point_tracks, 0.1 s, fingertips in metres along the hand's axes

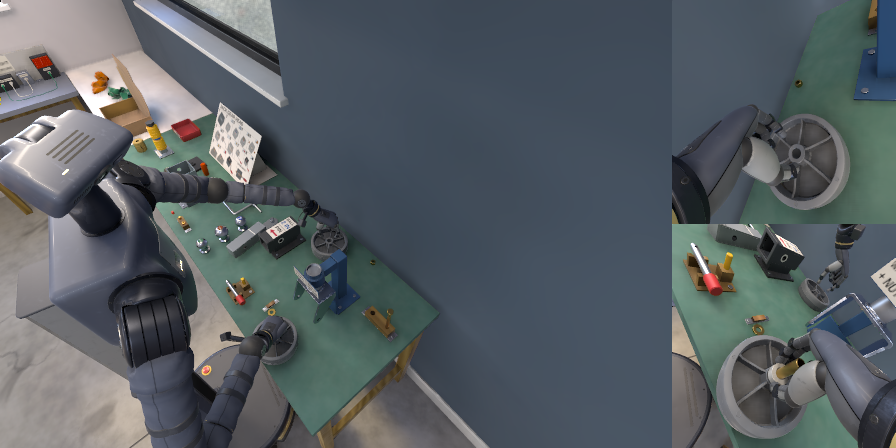R -214 380 1144, 3 60 80, 26 -78 57, 28, tips 16 24 124, 24 66 125, 6 67 124, -10 43 56, -22 42 51. L -29 48 1403, 2 65 76, -100 -6 7, 28, tips 15 -17 125, 15 -76 126, 6 -44 74, -10 -40 66, -22 -39 59. Base. Camera 1178, -2 -65 -76
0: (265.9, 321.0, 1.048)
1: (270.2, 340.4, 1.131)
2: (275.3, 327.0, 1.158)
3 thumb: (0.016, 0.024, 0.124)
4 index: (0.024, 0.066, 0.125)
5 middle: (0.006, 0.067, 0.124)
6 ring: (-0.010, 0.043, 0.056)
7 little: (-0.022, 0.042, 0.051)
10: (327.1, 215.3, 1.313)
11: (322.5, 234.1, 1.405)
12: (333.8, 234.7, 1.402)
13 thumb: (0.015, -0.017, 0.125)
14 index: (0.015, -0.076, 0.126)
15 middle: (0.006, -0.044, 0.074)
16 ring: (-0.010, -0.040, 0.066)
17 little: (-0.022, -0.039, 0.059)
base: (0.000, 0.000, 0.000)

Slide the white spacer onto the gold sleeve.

0: (266.0, 321.1, 1.049)
1: (271.1, 338.3, 1.135)
2: (274.6, 329.1, 1.154)
3 thumb: (0.016, 0.036, 0.121)
4 index: (0.024, 0.060, 0.124)
5 middle: (0.006, 0.063, 0.123)
6 ring: (-0.010, 0.044, 0.055)
10: (327.1, 215.3, 1.313)
11: (322.5, 234.0, 1.405)
12: (333.8, 234.7, 1.402)
16 ring: (-0.010, -0.040, 0.067)
17 little: (-0.021, -0.039, 0.059)
